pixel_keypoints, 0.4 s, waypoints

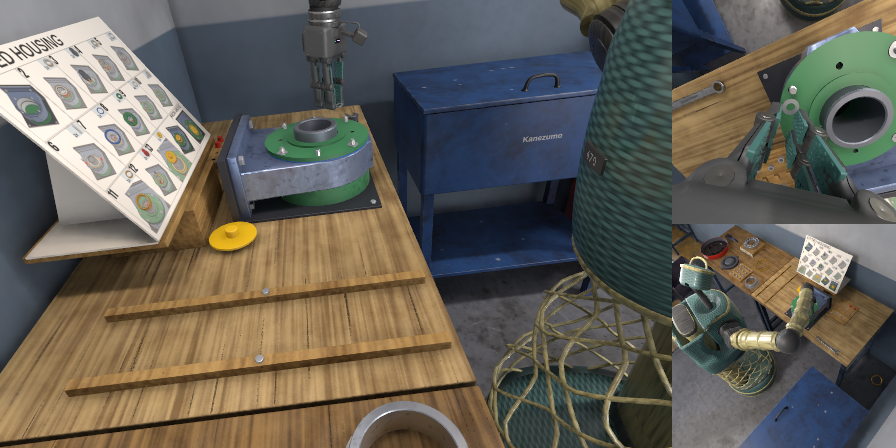R -16 -274 879, 4 81 58, -55 50 -67, 17. Base. Camera 1266, -9 -83 -55

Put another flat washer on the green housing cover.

R494231502503315496494322502 B500500500
